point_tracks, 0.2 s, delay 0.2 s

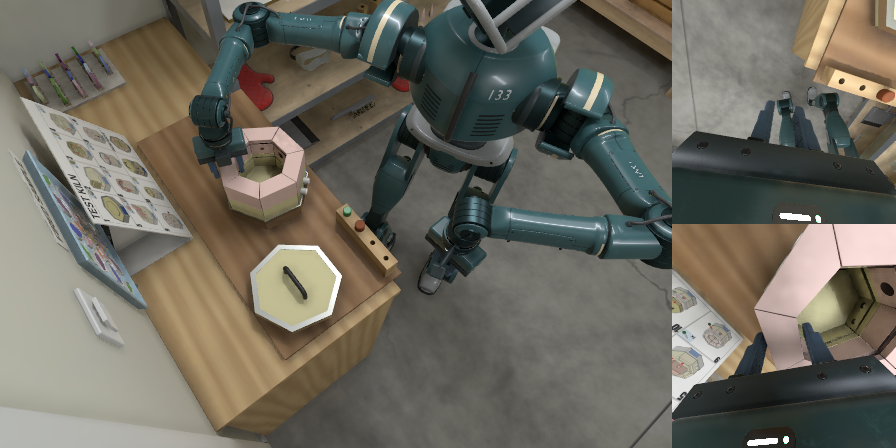R -263 -133 1084, -2 46 89, 96 -25 15, 50. L 231 87 949, -2 46 89, -65 -68 34, 27. Base. Camera 1872, 2 -46 -89
0: (217.1, 138.2, 0.977)
1: (213.4, 172.1, 1.078)
2: (242.0, 165.6, 1.089)
10: (457.4, 239.7, 0.843)
11: (434.7, 256.0, 0.957)
12: (450.6, 271.5, 0.941)
base: (0.000, 0.000, 0.000)

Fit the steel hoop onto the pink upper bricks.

0: (215.4, 133.3, 0.962)
1: (211.9, 168.2, 1.064)
2: (240.8, 161.6, 1.074)
10: (457.5, 239.8, 0.842)
11: (434.8, 256.1, 0.957)
12: (450.7, 271.6, 0.941)
